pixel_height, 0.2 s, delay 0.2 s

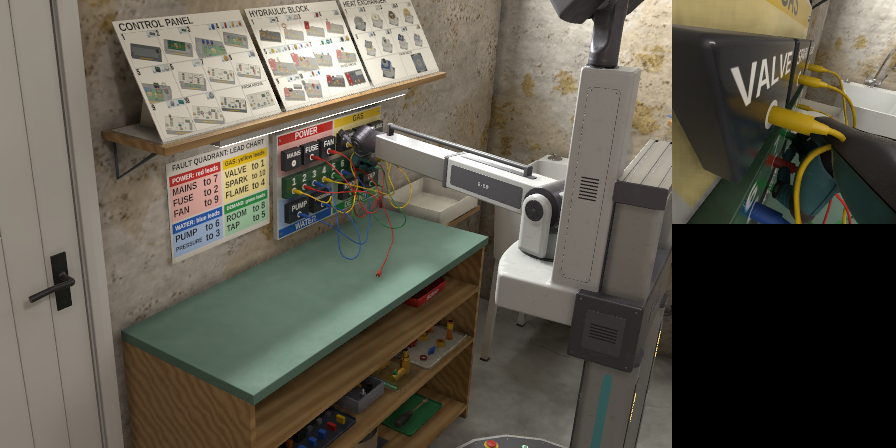R 81 806 2549, -40 87 29, 60 1 80, 0, tips 16 37 104, 19 57 103, 7 33 70, -8 29 64, -17 31 57. Base. Camera 1027, 1 37 93, 100 -2 0

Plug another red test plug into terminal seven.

R353171220499500499503t501493501i498509502m499502514r499501508l500501511 B500500500
